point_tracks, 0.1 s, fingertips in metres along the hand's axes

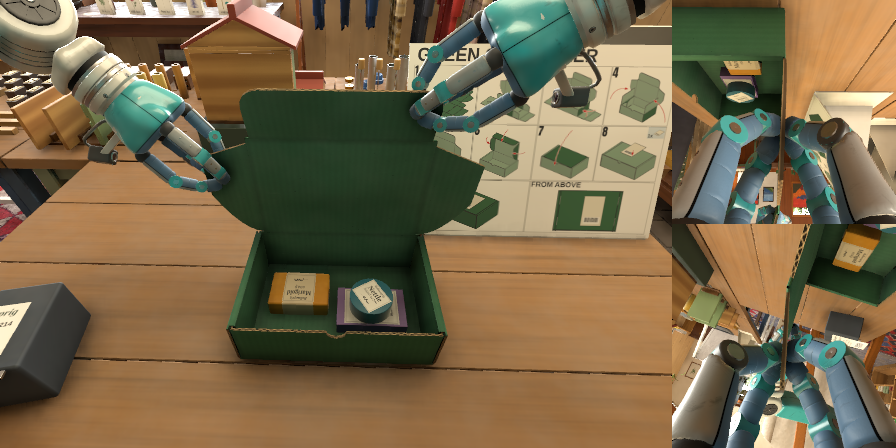R 88 -116 327, -70 33 63, -51 38 -77, 1, tips 0 -7 121, 8 0 122, 0 7 122, -8 0 123. L -147 -60 410, 64 58 50, -52 -14 84, 4, tips 0 7 123, 10 0 123, 0 -11 122, -6 0 123. Base. Head 0 42. Camera 396, 0 -74 -67
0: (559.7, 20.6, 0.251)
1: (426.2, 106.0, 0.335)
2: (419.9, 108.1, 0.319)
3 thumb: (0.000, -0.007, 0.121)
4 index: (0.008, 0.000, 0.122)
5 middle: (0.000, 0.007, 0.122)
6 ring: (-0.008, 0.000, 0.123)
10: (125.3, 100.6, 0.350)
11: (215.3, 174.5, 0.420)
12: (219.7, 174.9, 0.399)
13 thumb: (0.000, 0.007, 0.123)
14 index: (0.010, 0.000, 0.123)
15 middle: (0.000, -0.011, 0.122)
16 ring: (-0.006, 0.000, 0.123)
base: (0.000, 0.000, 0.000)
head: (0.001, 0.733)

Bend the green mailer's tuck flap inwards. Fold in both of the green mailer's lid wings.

0: (570.8, 62.6, 0.240)
1: (427.5, 114.9, 0.330)
2: (420.5, 123.0, 0.318)
3 thumb: (0.000, 0.014, 0.105)
4 index: (-0.023, 0.000, 0.095)
5 middle: (0.000, -0.026, 0.092)
6 ring: (0.026, 0.000, 0.091)
10: (125.2, 100.3, 0.350)
11: (215.5, 174.1, 0.419)
12: (219.1, 174.4, 0.402)
13 thumb: (0.000, -0.017, 0.104)
14 index: (-0.023, 0.000, 0.095)
15 middle: (0.000, 0.020, 0.096)
16 ring: (0.027, 0.000, 0.091)
